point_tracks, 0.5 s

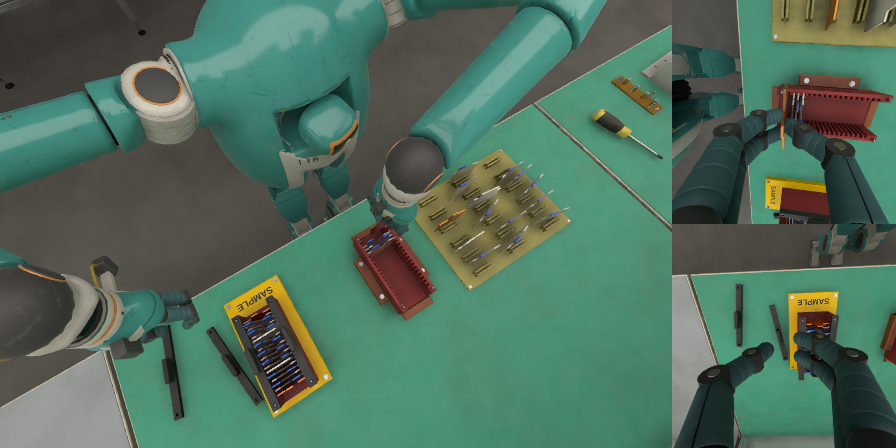R -253 154 460, 2 36 93, 85 -50 17, 21, tips 0 -20 145, 12 18 147, -12 18 147. L 102 -13 610, 1 26 96, 52 82 -23, 0, tips 0 6 145, 12 -7 146, -12 -7 146. Base. Camera 713, -3 -36 -93
0: (115.0, 318.5, 0.348)
1: (157.7, 330.5, 0.457)
2: (183.0, 315.6, 0.464)
3: (0.000, -0.020, 0.145)
4: (0.012, 0.018, 0.147)
5: (-0.012, 0.018, 0.147)
10: (396.2, 196.0, 0.494)
11: (388.0, 220.7, 0.608)
12: (382.5, 212.7, 0.612)
13: (0.000, 0.006, 0.145)
14: (0.012, -0.007, 0.146)
15: (-0.012, -0.007, 0.146)
base: (0.000, 0.000, 0.000)

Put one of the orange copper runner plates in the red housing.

0: (114.8, 318.1, 0.348)
1: (157.5, 330.3, 0.457)
2: (183.0, 315.3, 0.464)
4: (0.012, 0.019, 0.146)
5: (-0.012, 0.019, 0.146)
10: (387.9, 200.8, 0.491)
11: (381.0, 224.9, 0.605)
12: (375.5, 216.8, 0.609)
13: (0.000, -0.016, 0.131)
14: (0.012, 0.010, 0.137)
15: (-0.012, 0.011, 0.136)
